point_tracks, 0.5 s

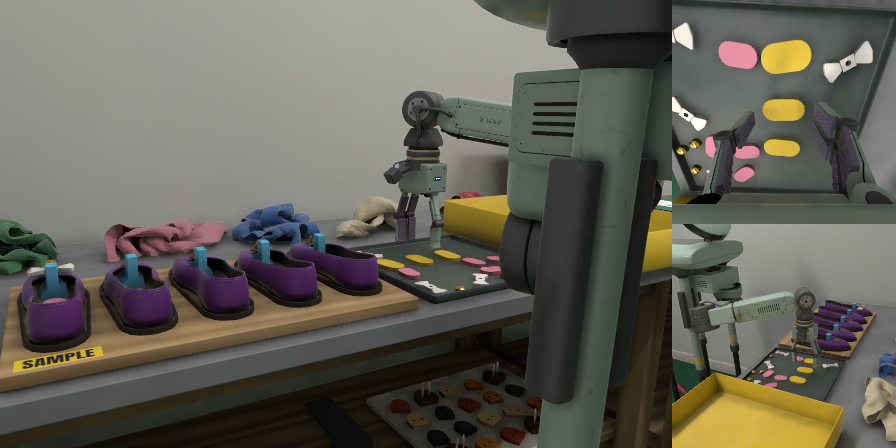R 164 27 1055, -1 98 20, -53 -18 83, 74. Base. Camera 1131, 1 -98 -21
0: (421.1, 175.6, 1.031)
1: (435.1, 241.6, 1.016)
2: (403.3, 232.1, 1.094)
base: (0.000, 0.000, 0.000)

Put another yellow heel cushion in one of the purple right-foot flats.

0: (421.7, 180.5, 1.033)
1: (435.6, 246.5, 1.019)
2: (403.8, 236.6, 1.096)
